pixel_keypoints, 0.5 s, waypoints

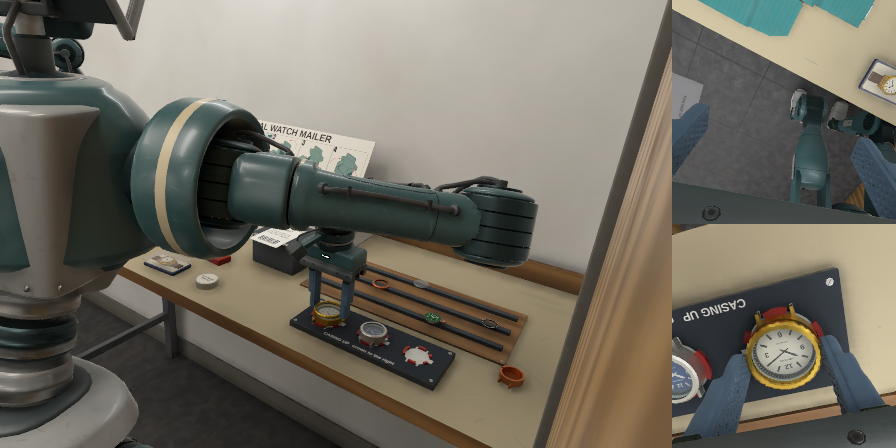R -12 147 836, -7 93 37, -83 -26 50, 55. L -536 -139 963, -7 93 37, 95 18 -27, 110. Base. Camera 486, 7 -93 -37

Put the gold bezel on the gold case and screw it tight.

R497532502506633497479610506 B500500500
